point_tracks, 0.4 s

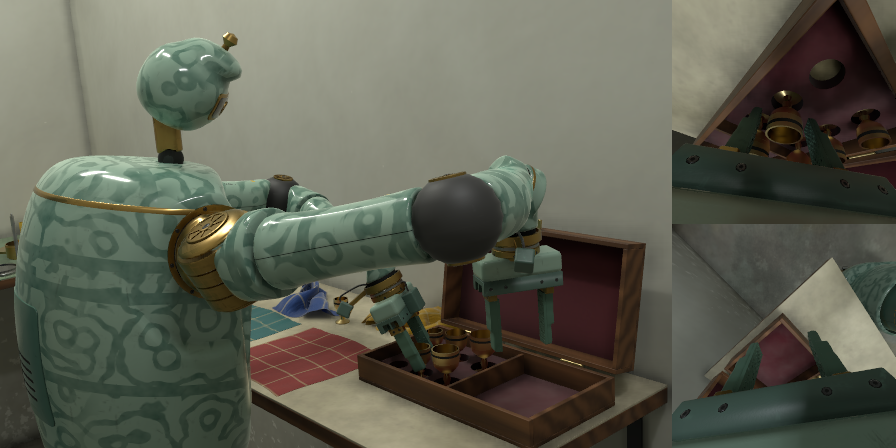R 256 157 1135, 10 97 20, -98 13 -13, 60. L 149 228 1413, 47 88 3, 37 -23 90, 56. Base. Camera 586, -8 -97 -21
0: (514.9, 252.7, 1.111)
1: (547.7, 332.5, 1.140)
2: (492.4, 341.1, 1.130)
10: (389.0, 294.0, 1.410)
11: (427.7, 347.2, 1.447)
12: (415.5, 363.8, 1.380)
base: (0.000, 0.000, 0.000)

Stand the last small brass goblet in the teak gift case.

0: (514.5, 252.6, 1.111)
1: (547.5, 332.3, 1.141)
2: (492.2, 341.0, 1.130)
10: (379.2, 275.7, 1.409)
11: (418.2, 329.3, 1.447)
12: (405.5, 345.1, 1.379)
